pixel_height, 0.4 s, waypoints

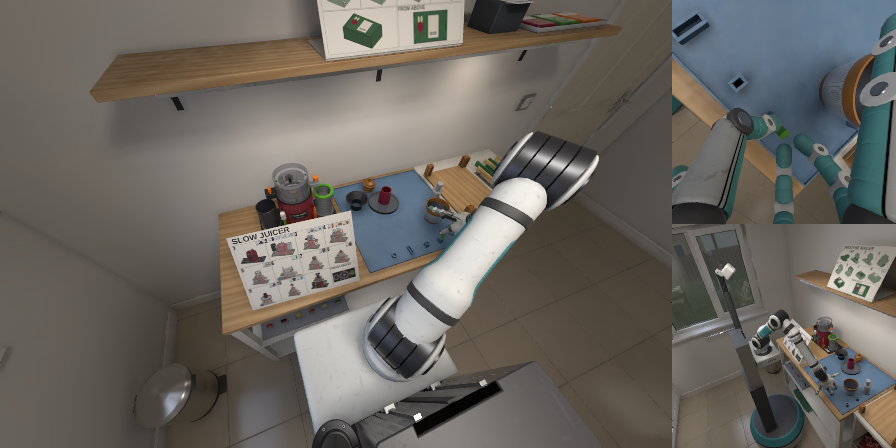R 469 765 558, -14 91 38, 94 0 34, 22, tips 0 -19 147, 113 -37 129, 11 15 146, -11 15 147, -111 -36 130. Base. Head -20 52. Camera 857, 0 79 62, 100 0 0

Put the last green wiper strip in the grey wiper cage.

R445230087500500500496t500503500i500500500m498497500r502497500l498500498 B500500500
